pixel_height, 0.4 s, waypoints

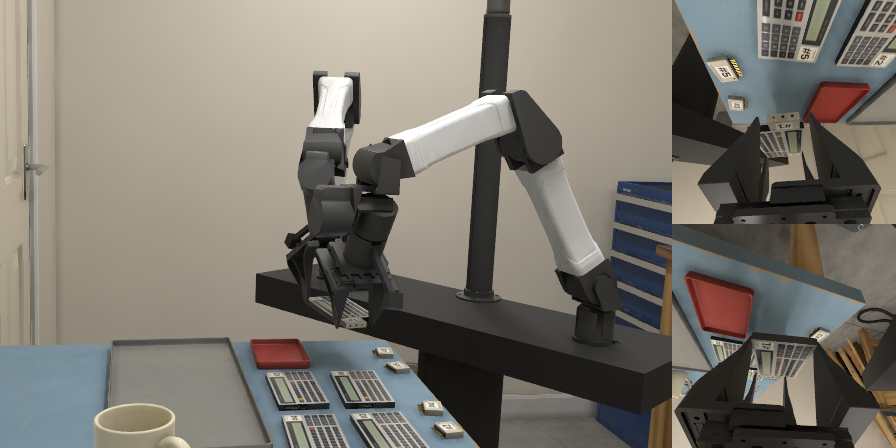R -4 332 1415, 19 88 -44, 91 1 41, 69. L 44 337 1271, -21 86 47, -92 -1 -39, 56. Camera 421, 1 15 99, 100 -4 0

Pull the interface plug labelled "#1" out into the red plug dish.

R324294088500500500490 L354319083500500500468
